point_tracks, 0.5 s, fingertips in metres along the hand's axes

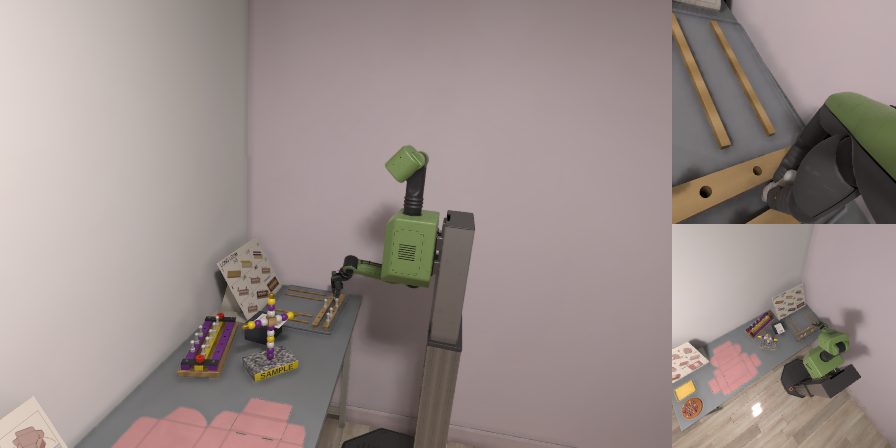R -1 345 1979, -6 96 26, -40 -27 88, 0, tips 15 37 124, 16 57 125, 7 43 71, -10 40 63. Base. Camera 895, 6 -96 -26
0: (336.4, 270.9, 1.948)
1: (335.6, 294.8, 1.970)
2: (334.0, 293.1, 1.988)
3 thumb: (0.015, 0.037, 0.124)
4 index: (0.016, 0.057, 0.125)
5 middle: (0.007, 0.043, 0.071)
6 ring: (-0.010, 0.040, 0.063)
base: (0.000, 0.000, 0.000)

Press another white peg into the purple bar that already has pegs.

0: (332.4, 263.3, 1.948)
1: (331.7, 287.2, 1.971)
2: (330.4, 285.5, 1.989)
3 thumb: (0.016, 0.048, 0.120)
4 index: (0.018, 0.046, 0.121)
5 middle: (0.007, 0.044, 0.065)
6 ring: (-0.010, 0.041, 0.057)
